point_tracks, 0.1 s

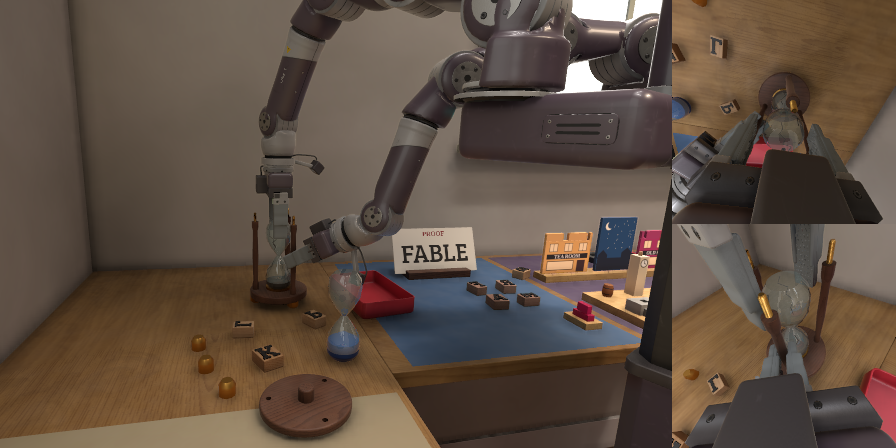R -89 75 892, -78 38 50, 47 -16 87, 12. L -125 10 914, -3 98 21, -25 -21 95, 72. Base. Camera 365, 3 -98 -21
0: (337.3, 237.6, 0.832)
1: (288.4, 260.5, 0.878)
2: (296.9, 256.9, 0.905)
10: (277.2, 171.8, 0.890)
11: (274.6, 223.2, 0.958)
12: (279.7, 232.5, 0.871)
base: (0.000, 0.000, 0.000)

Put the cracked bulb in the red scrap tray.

0: (336.9, 238.4, 0.833)
1: (289.7, 260.5, 0.884)
2: (295.0, 258.2, 0.901)
10: (277.2, 175.5, 0.891)
11: (274.6, 226.4, 0.960)
12: (279.6, 236.2, 0.873)
